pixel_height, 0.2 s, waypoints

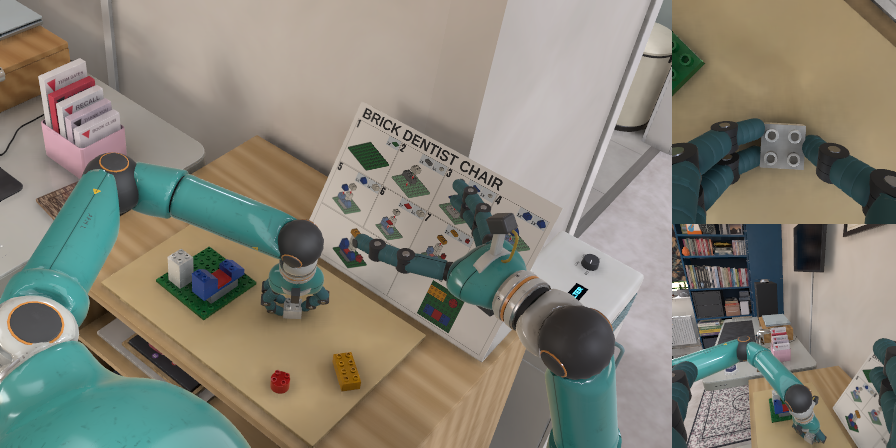R 153 638 729, -61 7 79, 79 -3 61, 126, tips 0 -75 146, 12 74 147, -12 74 147. L 29 1109 1018, 0 94 33, 100 0 0, 26, tips 0 21 144, 12 -22 146, -12 -22 146. Base. Camera 1140, 6 67 74, 100 -9 0

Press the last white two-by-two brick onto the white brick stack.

R415218502t500500500 L293297048500500500485t500473487i500523491m500523491 B499500500
